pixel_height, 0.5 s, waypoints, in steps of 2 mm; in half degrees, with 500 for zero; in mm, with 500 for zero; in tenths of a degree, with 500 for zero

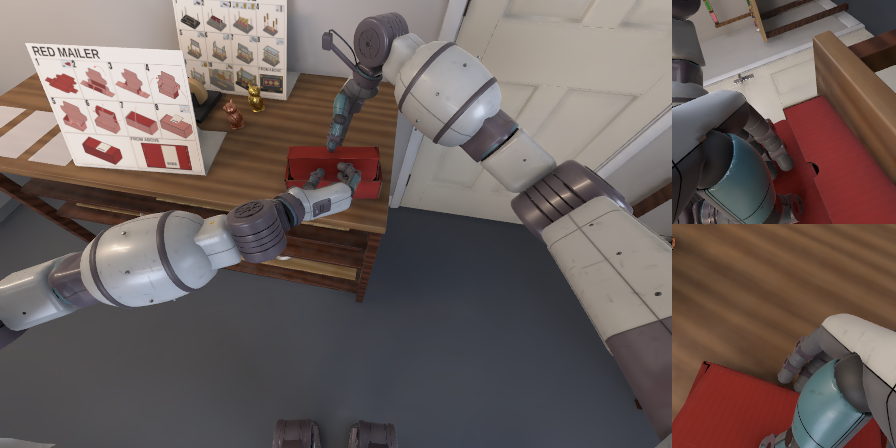R -8 467 554, -35 76 -55, 1 59 81, 63, tips 21 16 153, 30 100 155, 5 100 155. L -12 459 435, 2 27 96, -100 0 2, 29, tips 23 -34 153, 30 -83 155, 6 -83 155. Base. Camera 1344, 0 84 54, 100 0 0

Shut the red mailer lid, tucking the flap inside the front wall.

R331145436513500500485t500500500i500500500m501490498 L330176442499500500503t499501500i500500500m500497502 B500500500
